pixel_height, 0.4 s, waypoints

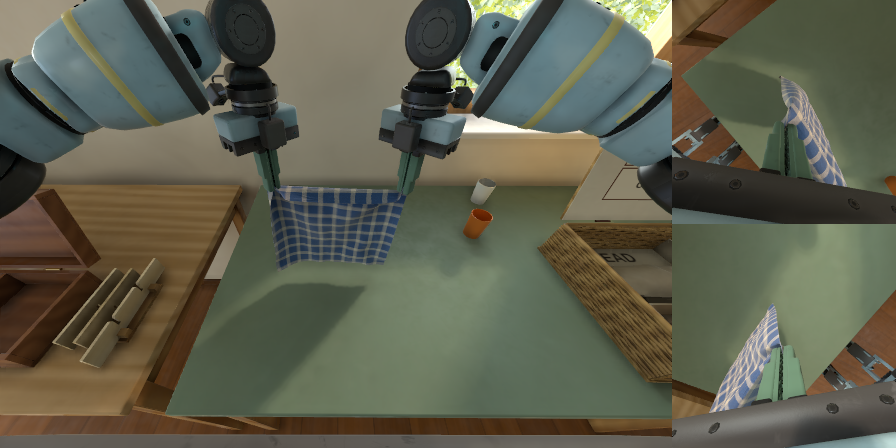R 126 234 335, 0 100 -8, 71 -6 -70, 2. L -116 231 340, 0 100 -7, 70 5 71, 2. Base. Head 0 45. Camera 530, 0 70 71, 100 0 0

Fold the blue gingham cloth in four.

R410201296494501500499 L266198297493500500502 B500500500 E501500
